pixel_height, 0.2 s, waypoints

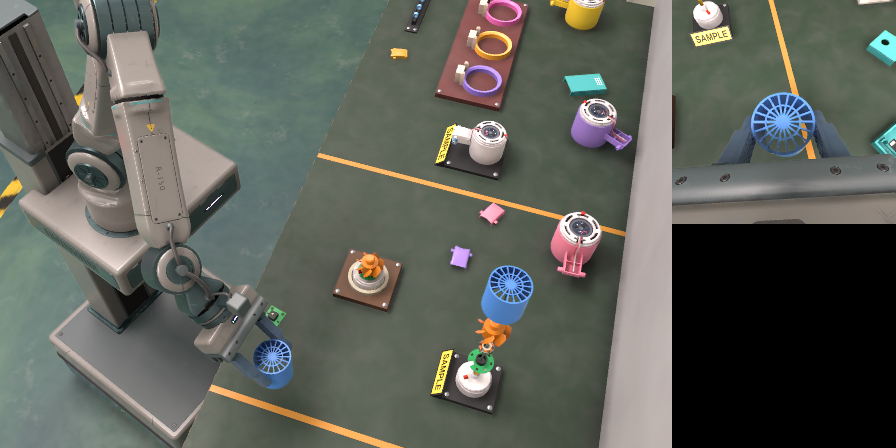R -97 1029 467, 61 73 -31, -45 0 -89, 57. Base. Camera 1140, 0 82 58, 100 0 0

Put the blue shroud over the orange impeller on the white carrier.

R297325130500487500494 B500500500
